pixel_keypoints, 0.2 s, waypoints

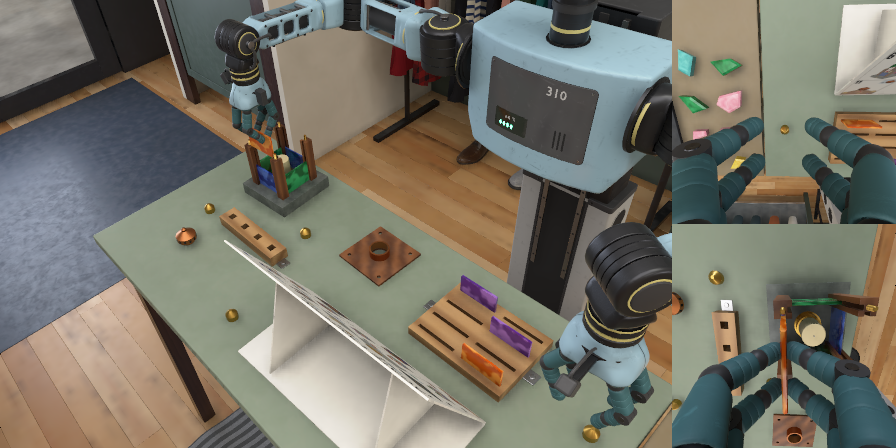R -172 -202 1285, 10 73 68, 71 -53 46, 0, tips 18 -8 130, 19 8 131, -19 8 130, -19 -7 131. L 300 204 691, 10 73 67, -67 -45 59, 34, tips 19 25 131, 19 -25 131, -19 -25 131, -19 25 131. Base. Camera 895, -10 -73 -67

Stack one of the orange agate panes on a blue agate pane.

R411296503419369503426363503t500514493i500477486m500477486r500525485 L770662500728732500770774500t500500500i500500500m500500500r500501500 B500500500
